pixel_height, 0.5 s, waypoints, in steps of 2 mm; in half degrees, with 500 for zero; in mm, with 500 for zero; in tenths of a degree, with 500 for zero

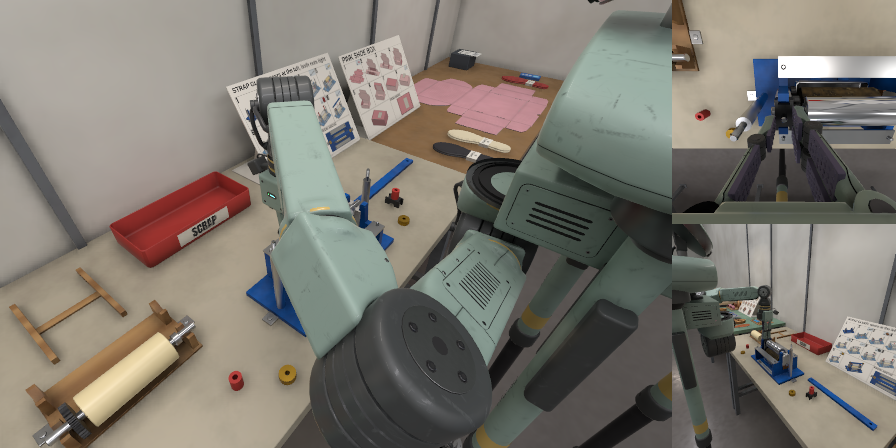R -61 428 457, 0 100 0, 60 0 80, 20. Base. Camera 1385, 2 65 76, 100 -3 0

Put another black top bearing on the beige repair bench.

R294241476500500500480 B500500500
